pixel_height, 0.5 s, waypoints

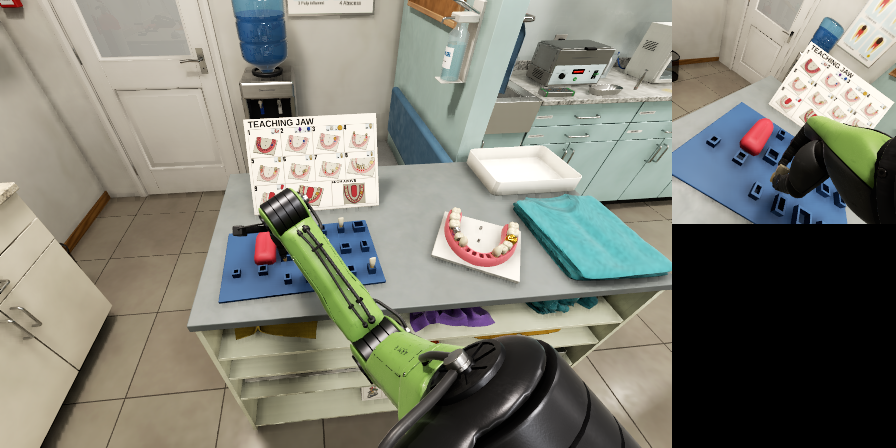R -126 533 504, -3 100 -1, -15 0 99, 4, tips 15 32 125, 16 59 126, 7 44 69, -10 40 61. Base. Head -42 42. Camera 663, 0 67 74, 100 0 0

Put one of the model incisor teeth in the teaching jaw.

R339214130499559493496t500505498i501494498m500500500r500500500 B500500500
